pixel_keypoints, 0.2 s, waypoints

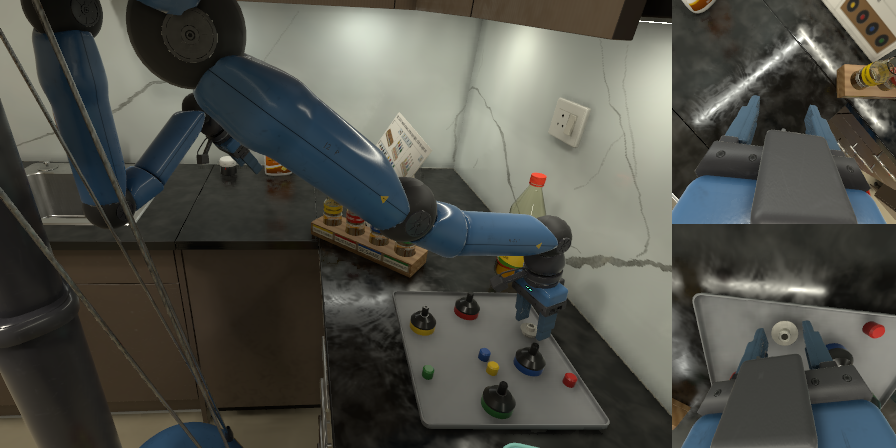R 415 210 867, 12 84 52, 32 47 -83, 51. L -249 -172 1181, 40 51 76, 70 37 -61, 66. Base. Camera 616, 5 -88 -48

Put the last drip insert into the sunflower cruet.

R703581499689639483701655518 L387367500421416500405403500 B500500499
